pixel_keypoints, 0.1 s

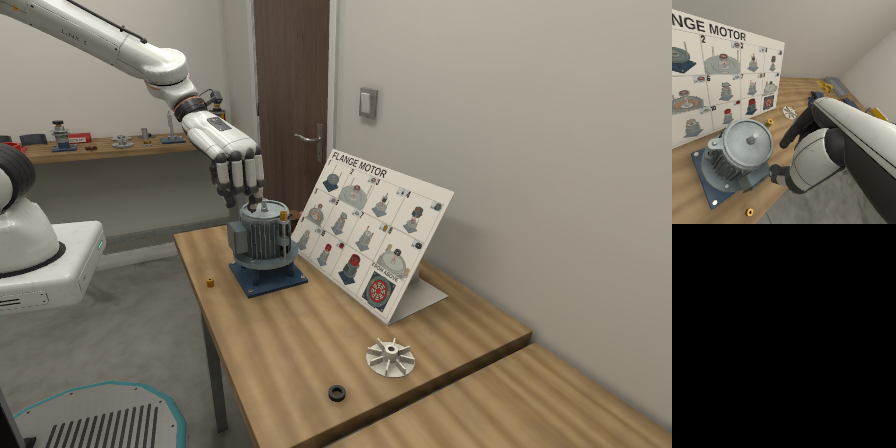R -204 -48 827, 2 92 40, 88 17 -44, 20, tips 22 36 176, 22 94 178, 9 62 105, -14 57 93, -30 55 84. Base. Camera 512, 3 -91 -41

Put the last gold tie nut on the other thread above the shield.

R391388504393467506401473502t500506499i500493498m500500499r500500499l501501499 B500500500
